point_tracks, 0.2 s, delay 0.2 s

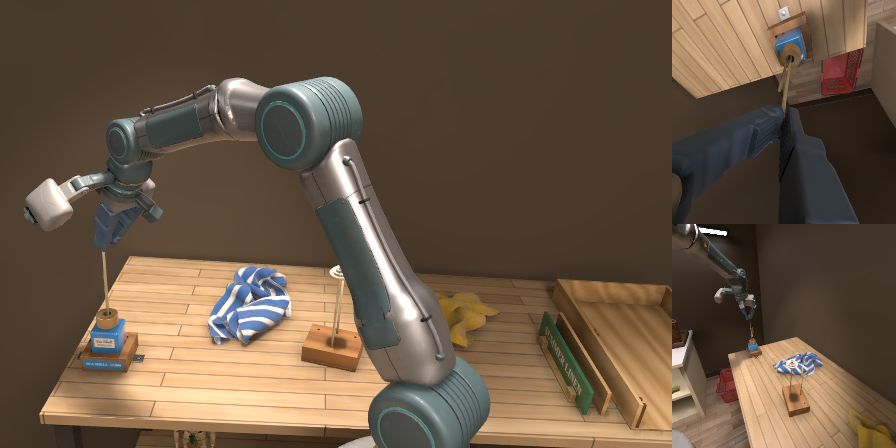R -437 32 1169, -44 69 58, -57 28 -77, 3. Base. Camera 853, 8 -90 -44
0: (118.1, 194.4, 1.100)
1: (108.1, 238.2, 1.178)
2: (97.6, 241.9, 1.160)
base: (0.000, 0.000, 0.000)

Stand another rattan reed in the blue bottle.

0: (120.4, 224.6, 1.125)
1: (111.2, 265.8, 1.203)
2: (101.9, 268.9, 1.188)
